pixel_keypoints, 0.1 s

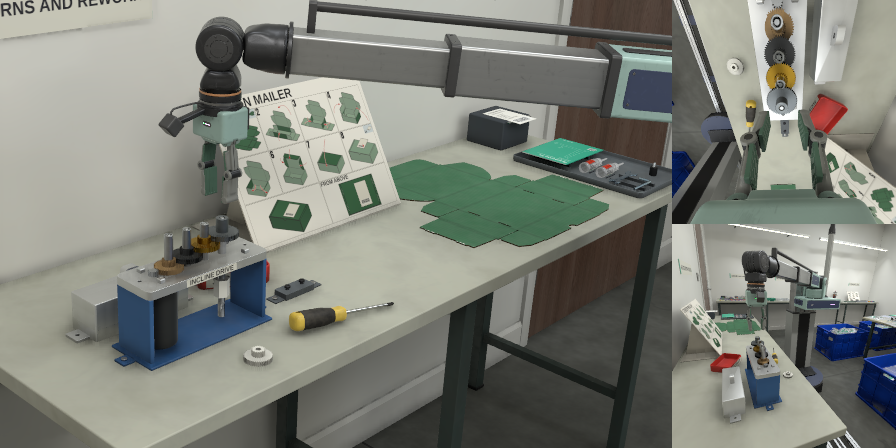R -181 -54 1623, -5 93 38, -73 -29 62, 36. Camera 1581, 5 -93 -38

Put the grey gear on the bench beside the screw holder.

R386338500398457500375442500
